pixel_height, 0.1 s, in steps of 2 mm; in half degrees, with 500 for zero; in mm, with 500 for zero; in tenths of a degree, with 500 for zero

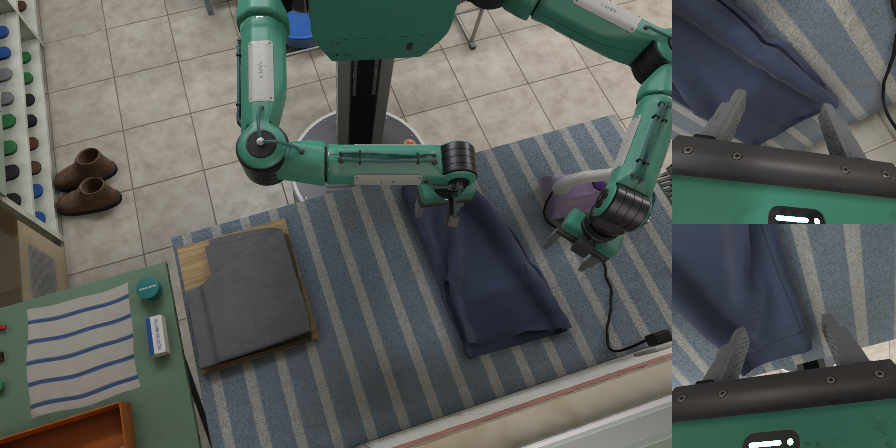R 225 1047 466, 0 100 0, -99 0 -14, 77. L 502 1047 355, -10 99 -10, 80 2 -60, 77. Base. Camera 2037, -1 93 38, 100 1 0

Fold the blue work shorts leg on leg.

R436215494500519500500 L563250495500509498500 B500500500
